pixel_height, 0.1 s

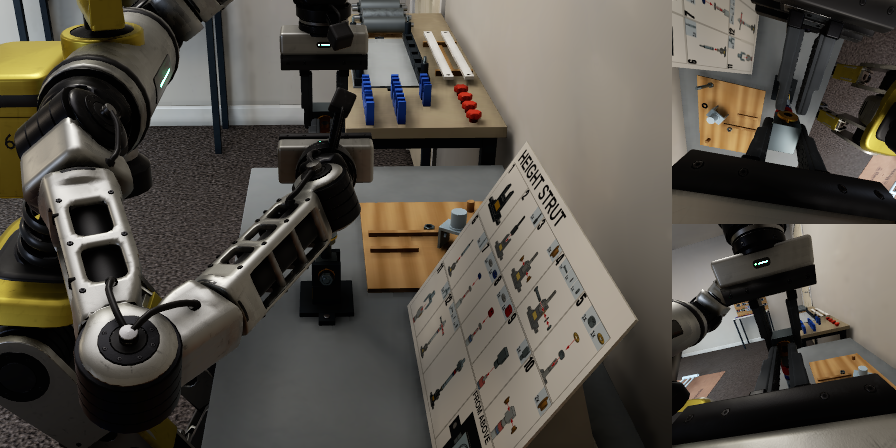R -15 377 990, -2 0 100, 100 0 2, 12. L -16 378 1032, 0 100 0, -100 0 -2, 32. Base. Camera 669, 0 46 89, 100 0 0

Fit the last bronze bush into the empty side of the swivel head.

R324127292 L324117291500500500490 B500500500
